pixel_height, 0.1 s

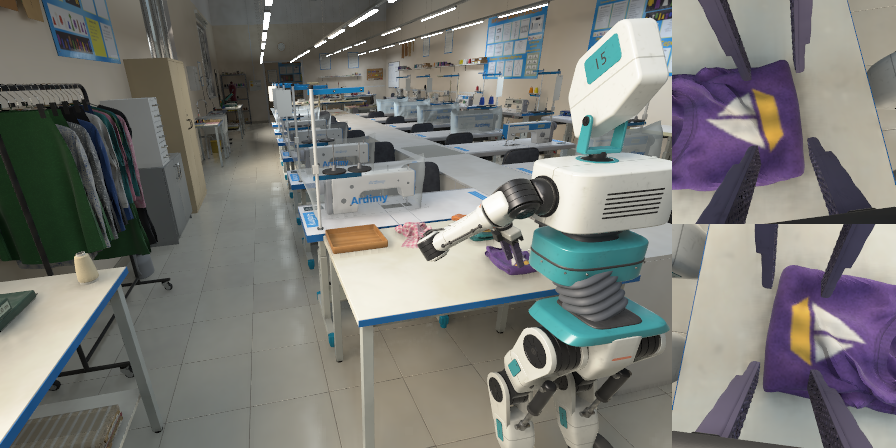R 767 687 1280, -22 98 -4, -21 -1 98, 55. L 658 686 1257, 40 91 8, 21 0 -98, 54. Base. Camera 743, -2 37 93, 100 5 0

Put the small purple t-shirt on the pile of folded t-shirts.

R538260037500500500500 L513264038500500500500 B500500500
